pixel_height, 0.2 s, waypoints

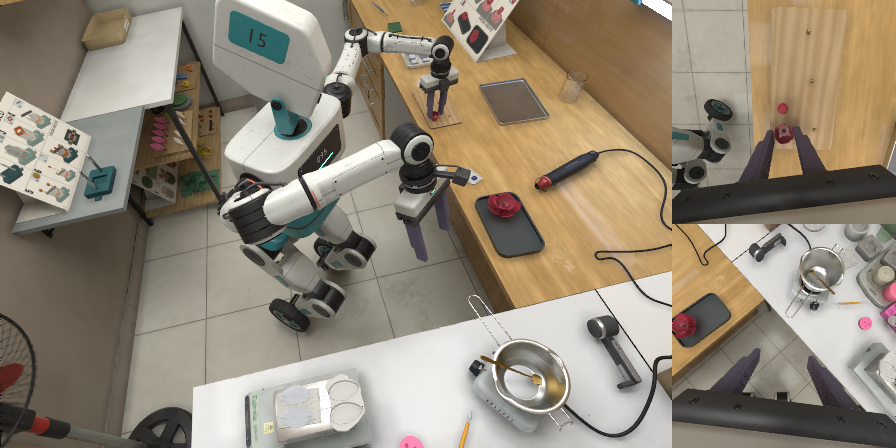R 133 711 465, 21 96 -17, -62 0 -78, 86. L 274 947 1205, 0 100 0, 94 0 34, 36. Base. Camera 990, -10 80 59, 99 12 0

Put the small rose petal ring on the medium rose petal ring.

L434112043500500500496 B500500500
